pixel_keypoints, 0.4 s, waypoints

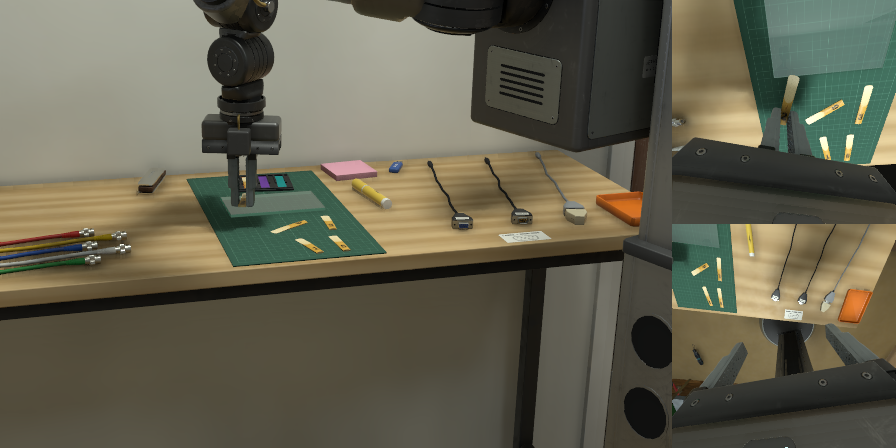R 227 -284 1585, -1 94 33, 81 -18 55, 110. L -138 -40 1658, -2 94 34, 100 3 -4, 11. Base. Camera 555, 1 -94 -33

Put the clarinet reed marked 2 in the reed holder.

R663105501624205501691194501 L436308579444415581427416578 B500500500
